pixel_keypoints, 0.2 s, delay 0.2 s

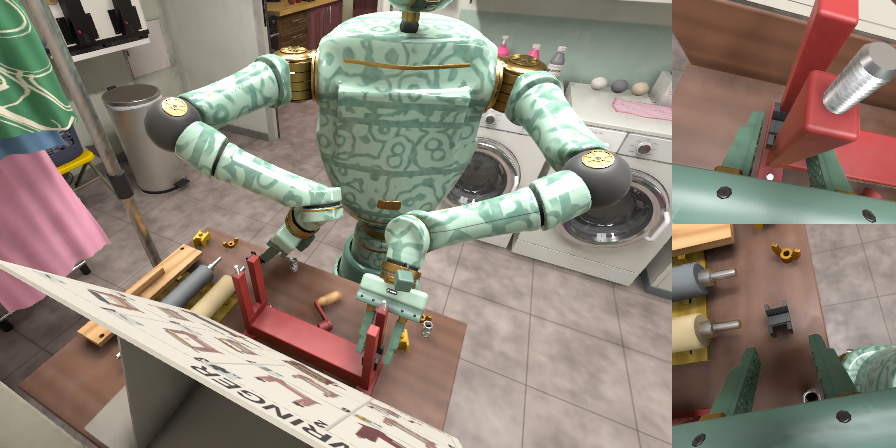R -145 56 791, -56 45 69, 40 -59 71, 46. L 66 216 588, -32 95 -5, -90 -28 33, 38. Base. Camera 619, 1 -77 -64

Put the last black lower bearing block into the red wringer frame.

R454510526422557524437530523 L561560482526651503558669511
